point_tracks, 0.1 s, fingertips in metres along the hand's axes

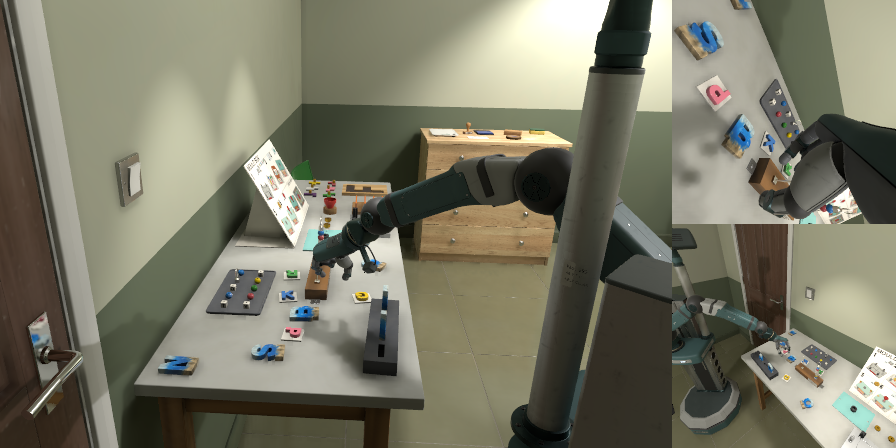R -6 118 1179, 10 64 76, -97 -10 21, 24, tips 15 20 125, 15 74 125, 6 44 74. Base. Camera 635, 2 -94 -35
0: (326.7, 241.9, 1.088)
1: (341.7, 274.6, 1.174)
2: (323.4, 272.4, 1.183)
3 thumb: (0.015, 0.020, 0.125)
4 index: (0.015, 0.074, 0.125)
5 middle: (0.006, 0.044, 0.074)
base: (0.000, 0.000, 0.000)

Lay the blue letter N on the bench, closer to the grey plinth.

0: (326.4, 241.9, 1.087)
1: (341.5, 274.6, 1.173)
2: (323.2, 272.4, 1.183)
4 index: (0.015, 0.075, 0.125)
5 middle: (0.006, 0.044, 0.073)
base: (-0.048, 0.000, -0.008)
